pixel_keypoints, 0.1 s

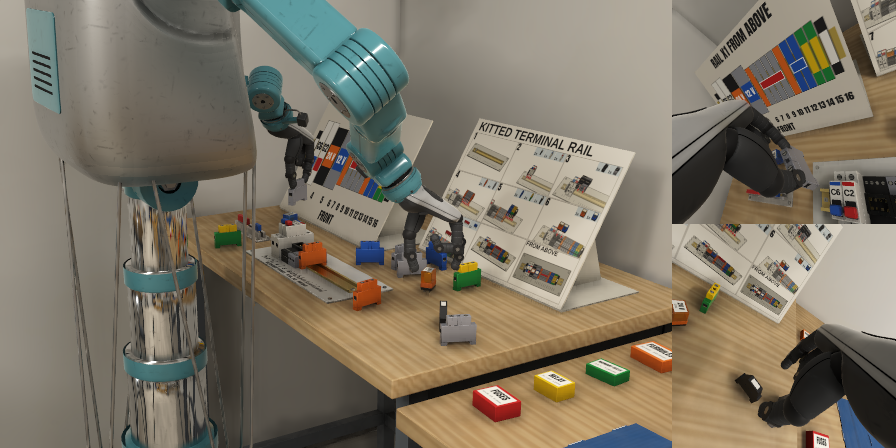R 160 63 1496, 0 96 27, 99 -4 15, 34, tips 15 13 124, 15 81 125, 6 43 74. L -76 -92 1892, -1 96 28, -46 24 -85, 19, tips 15 -23 124, 16 -70 125, 6 -44 63. Base. Camera 1402, 0 -96 -27

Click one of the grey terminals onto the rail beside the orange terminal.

R618467470597579471633577470t500500500i500499500m500500500 L471354476468444480475441472t502479494i503521494m500500500 B500500500
